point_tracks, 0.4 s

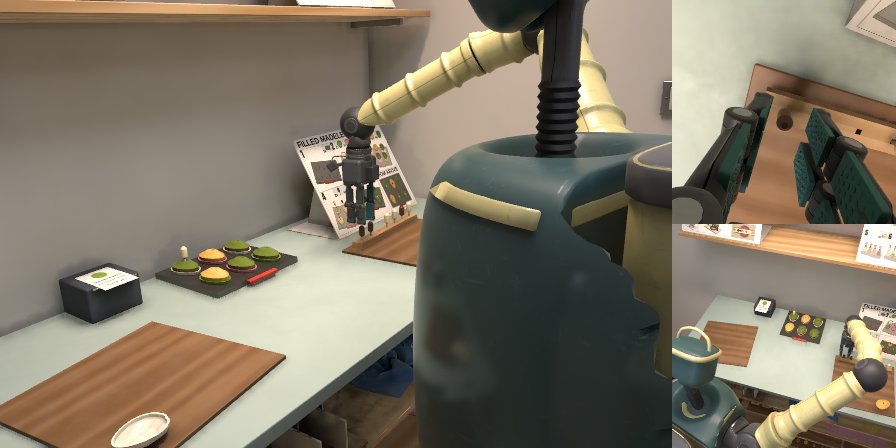R 63 -24 1502, 5 96 29, 57 -26 78, 30. Base. Camera 514, -5 -96 -29
0: (358.3, 167.2, 1.467)
1: (354.6, 216.1, 1.482)
2: (365.2, 211.1, 1.521)
base: (0.000, 0.000, 0.000)

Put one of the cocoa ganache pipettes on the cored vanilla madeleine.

0: (358.6, 180.2, 1.477)
1: (354.9, 228.6, 1.492)
2: (365.4, 223.4, 1.531)
